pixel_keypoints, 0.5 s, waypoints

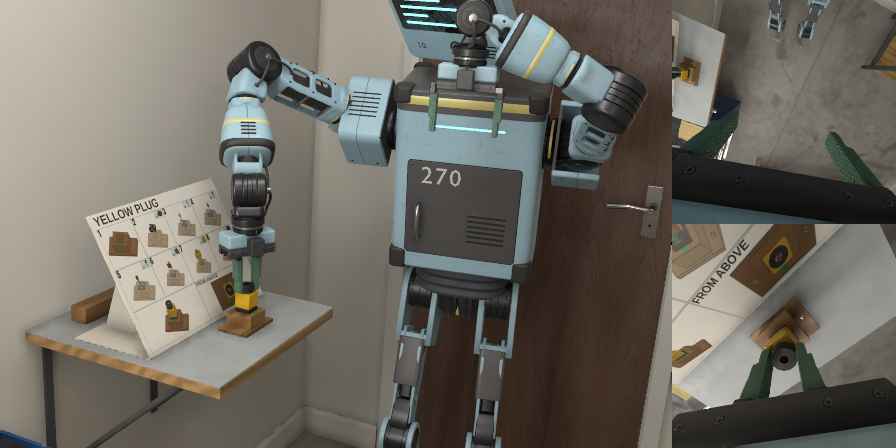R -190 130 1770, -5 96 28, 81 -12 57, 29. L 247 -186 1610, -5 96 27, 96 13 -27, 110. Base. Camera 714, 5 -96 -27

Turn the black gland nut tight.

R411500498397584496423577500 L631262500
